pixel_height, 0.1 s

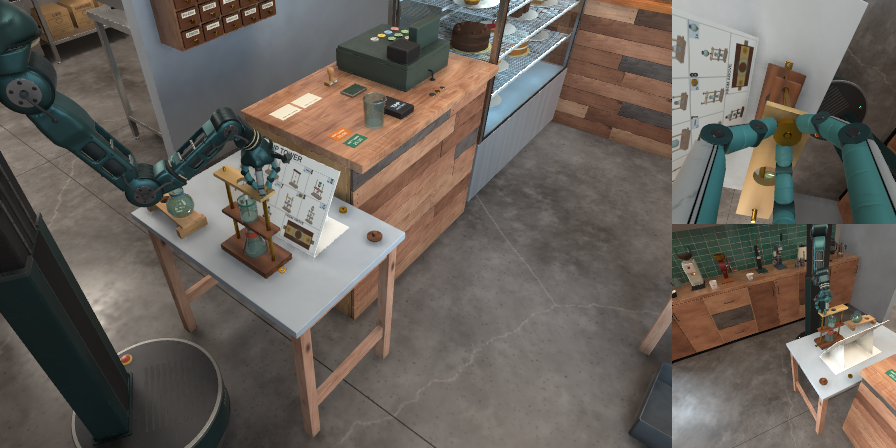R -234 863 1144, 0 100 0, -80 0 -60, 22, tips 0 -17 151, 20 11 152, -16 9 151. Base. Camera 1181, -2 66 75, 100 3 0

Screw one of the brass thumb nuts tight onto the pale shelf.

R262186320500501500501t500500500i501500500m499501500 B500500500
